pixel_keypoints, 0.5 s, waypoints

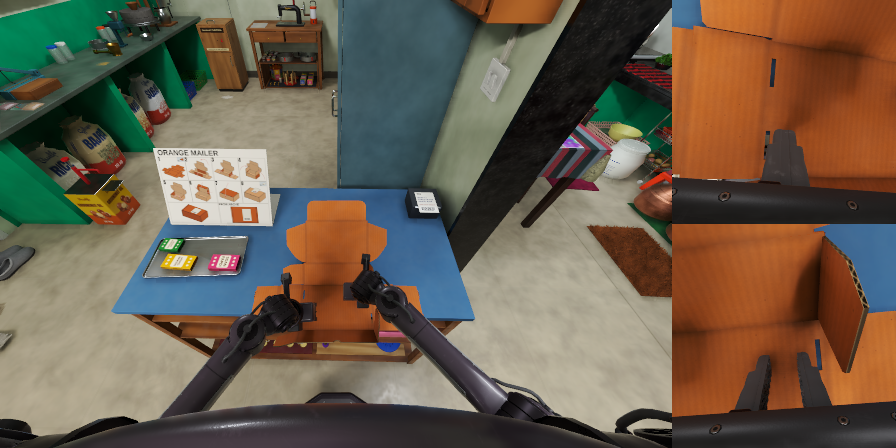R 77 232 798, 0 36 93, 100 0 -1, 25. L -95 270 745, 16 33 93, 98 -11 -13, 0. Base. Head 0 50. Camera 1578, 0 -64 -77

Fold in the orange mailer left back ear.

R526599507516605506529605506 L416594582444597556440599561 B500500500 E502499
